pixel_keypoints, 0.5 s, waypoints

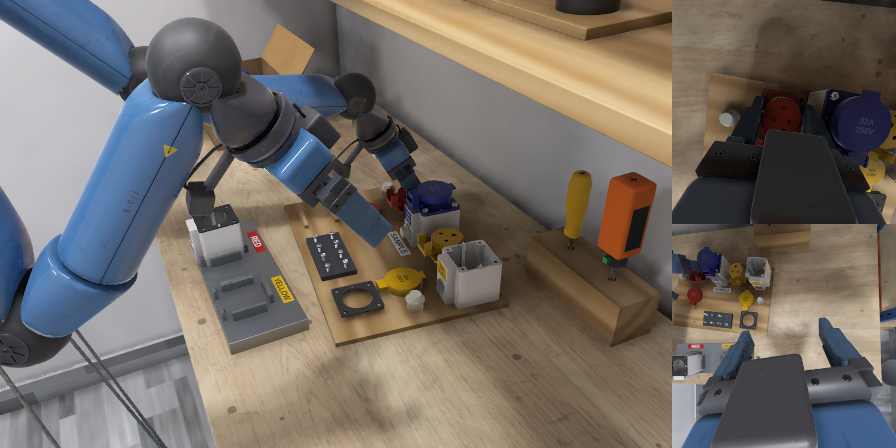R 13 -16 634, 56 49 66, 50 44 -75, 94. L 143 -62 1108, 52 65 56, 25 51 -83, 58. Base. Camera 614, -7 -84 -54

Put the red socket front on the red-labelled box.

R439376500 L546378500582461505570437495 B500500500
